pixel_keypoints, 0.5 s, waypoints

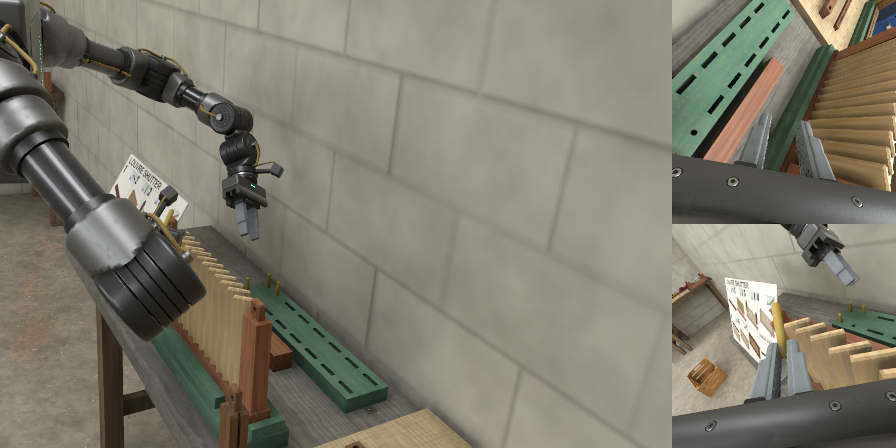R -334 16 1278, -4 -6 100, 96 29 6, 8. L -193 19 1486, 15 91 -38, -48 -27 -83, 28. Base. Camera 790, 10 -93 -35

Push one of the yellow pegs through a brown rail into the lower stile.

R257566565289576557295585551 L405480533407556578418548577 B500500500
